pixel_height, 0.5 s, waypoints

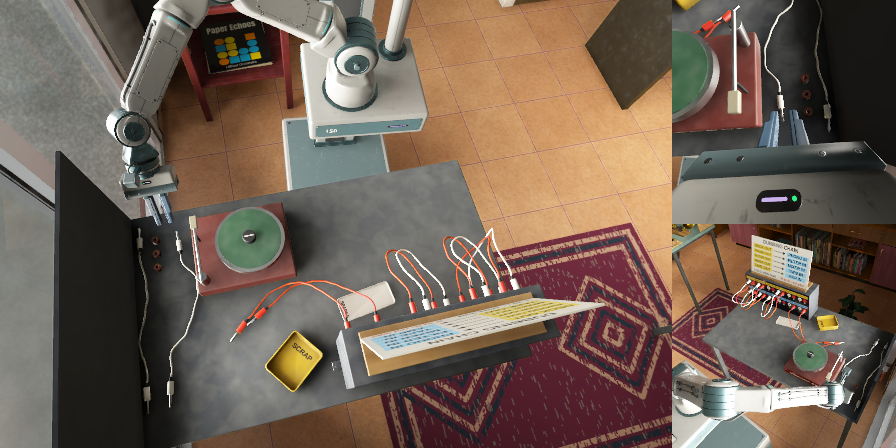R -358 938 389, 15 82 -56, -97 1 -24, 15. Camera 1020, 5 93 38, 100 -5 0

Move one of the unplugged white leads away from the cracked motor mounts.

R161220077500500500500
